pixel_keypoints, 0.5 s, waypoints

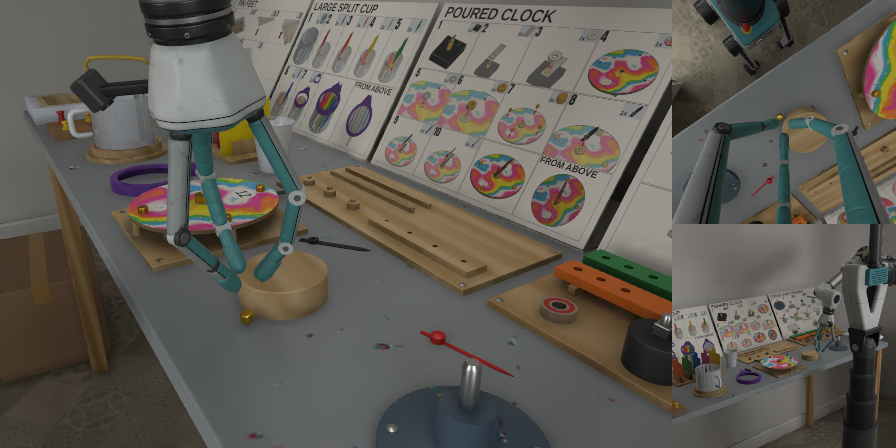R -82 41 482, 8 84 53, 49 -50 72, 16, tips 0 -15 199, 12 8 200, -13 7 200. Camera 284, 0 -92 -39

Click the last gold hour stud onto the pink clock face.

R384459538400644538419612531t500500500i500500500m501500500
